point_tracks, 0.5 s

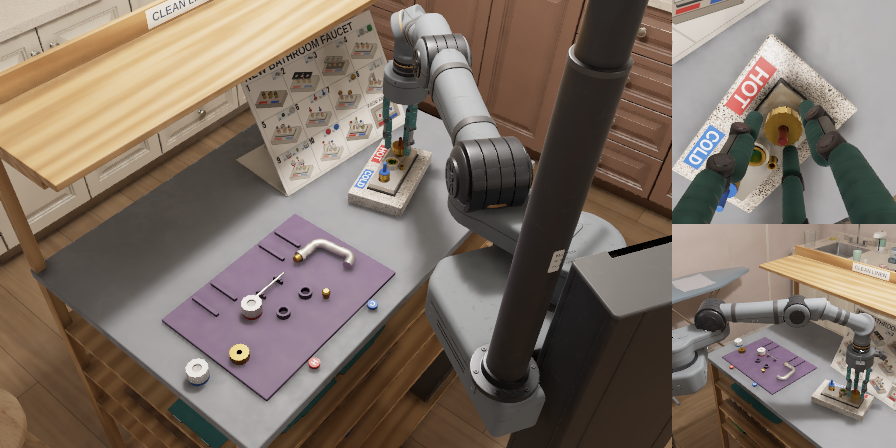R 152 -191 1620, -1 72 69, 53 -59 61, 43. Base. Camera 1072, 0 -72 -70
0: (403.5, 98.9, 1.536)
1: (393.2, 148.9, 1.601)
2: (405.8, 135.2, 1.639)
base: (0.000, 0.000, 0.000)

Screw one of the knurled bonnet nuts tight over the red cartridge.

0: (403.3, 98.9, 1.536)
1: (406.2, 149.5, 1.599)
2: (393.2, 134.7, 1.640)
